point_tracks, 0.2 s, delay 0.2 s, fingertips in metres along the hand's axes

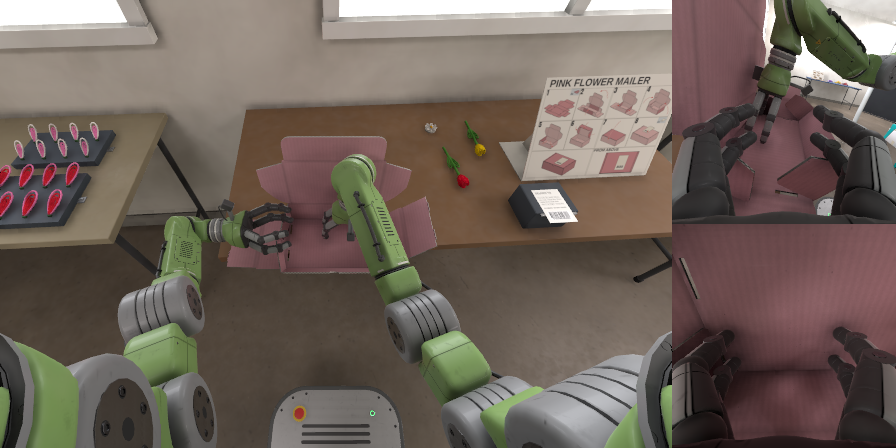R 36 16 823, -1 45 89, -100 0 -1, 110, tips 18 -63 147, 18 63 147, -18 62 147, -18 -62 147. L -125 7 724, 100 -6 0, 4 70 -71, 64, tips 18 40 147, 18 -40 147, -18 -41 146, -18 41 147. Base. Head 0 55. Camera 1462, 0 -57 -82
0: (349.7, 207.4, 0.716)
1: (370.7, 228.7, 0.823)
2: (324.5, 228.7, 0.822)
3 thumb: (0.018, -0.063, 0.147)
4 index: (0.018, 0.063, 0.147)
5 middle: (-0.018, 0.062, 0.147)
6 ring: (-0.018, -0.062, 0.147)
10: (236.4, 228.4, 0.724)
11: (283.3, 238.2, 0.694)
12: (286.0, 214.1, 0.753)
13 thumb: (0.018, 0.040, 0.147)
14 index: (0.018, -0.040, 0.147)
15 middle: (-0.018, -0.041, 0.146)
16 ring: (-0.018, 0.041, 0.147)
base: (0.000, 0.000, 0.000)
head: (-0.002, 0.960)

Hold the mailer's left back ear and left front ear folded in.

0: (349.6, 210.3, 0.723)
1: (367.9, 230.8, 0.830)
2: (327.3, 230.8, 0.830)
3 thumb: (0.018, -0.057, 0.148)
4 index: (0.018, 0.057, 0.148)
5 middle: (-0.018, 0.063, 0.147)
6 ring: (-0.018, -0.063, 0.147)
10: (236.9, 227.3, 0.728)
11: (283.8, 234.9, 0.703)
12: (286.0, 215.1, 0.753)
13 thumb: (0.018, 0.032, 0.147)
14 index: (0.018, -0.032, 0.147)
15 middle: (-0.018, -0.033, 0.146)
16 ring: (-0.018, 0.033, 0.147)
